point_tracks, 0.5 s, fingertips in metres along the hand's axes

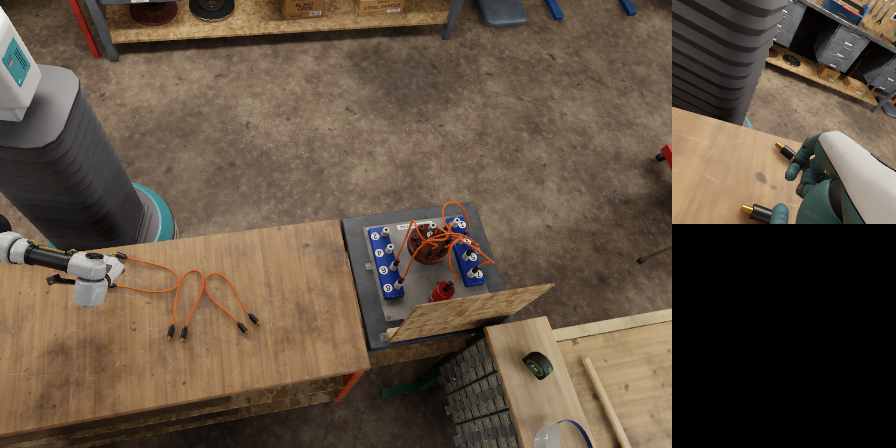R -696 160 1507, -28 41 86, 11 -88 46, 14, tips 17 27 106, 17 68 108, 7 43 74, -10 40 66, -22 39 59. Base. Camera 2387, 10 -45 -89
0: (99.8, 262.0, 1.403)
1: (102.9, 281.0, 1.499)
2: (106.5, 270.7, 1.515)
3 thumb: (0.017, 0.027, 0.106)
4 index: (0.017, 0.068, 0.108)
5 middle: (0.007, 0.043, 0.074)
6 ring: (-0.010, 0.040, 0.066)
7 little: (-0.022, 0.039, 0.059)
base: (0.000, 0.000, 0.000)

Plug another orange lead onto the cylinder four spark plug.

0: (99.7, 262.1, 1.403)
1: (102.7, 281.1, 1.499)
2: (106.3, 270.7, 1.515)
3 thumb: (0.017, 0.026, 0.106)
4 index: (0.017, 0.068, 0.107)
7 little: (-0.021, 0.039, 0.059)
base: (-0.012, -0.018, 0.032)
